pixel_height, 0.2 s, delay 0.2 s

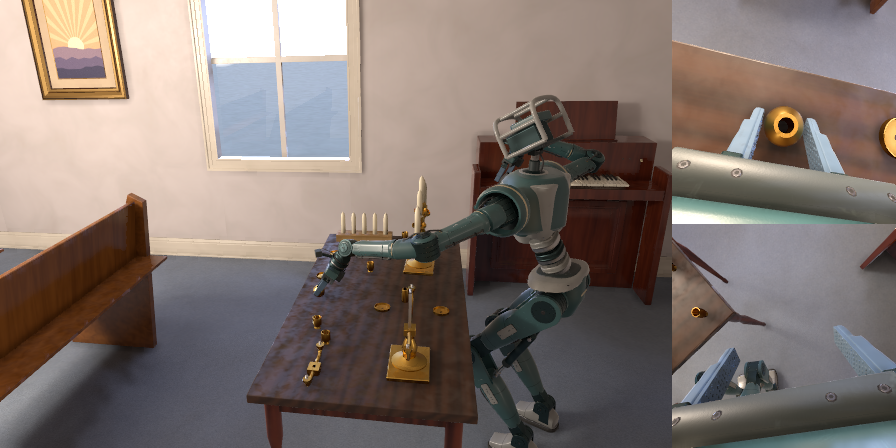R 751 649 2367, -32 91 27, 64 0 77, 110. L -92 901 1773, -56 82 10, 18 0 98, 46. Base. Camera 930, -1 34 94, 100 3 0

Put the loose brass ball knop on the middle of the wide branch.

R502175281 L318287033500500500487 B500500500
